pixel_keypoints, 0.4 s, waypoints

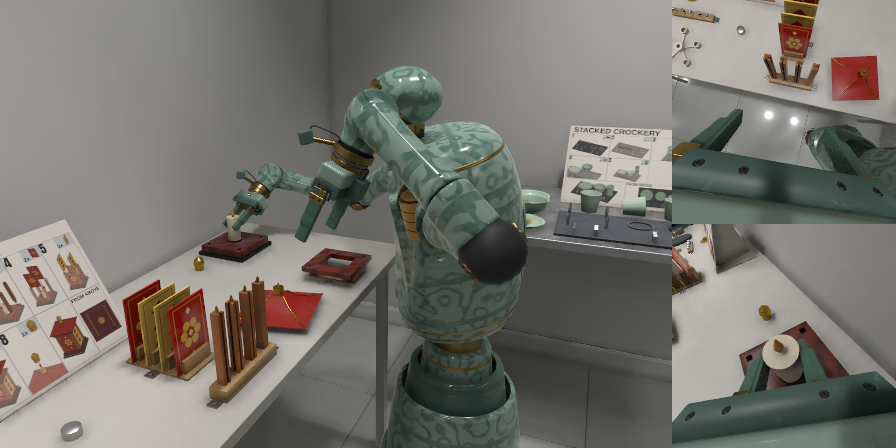R -323 2 1692, -56 75 -35, -72 -23 66, 38. L -30 5 944, -41 85 34, 40 -17 90, 110. Base. Camera 649, -2 -94 -33

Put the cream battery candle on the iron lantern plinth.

R419462503398506509394503495 L511412500 B500500500
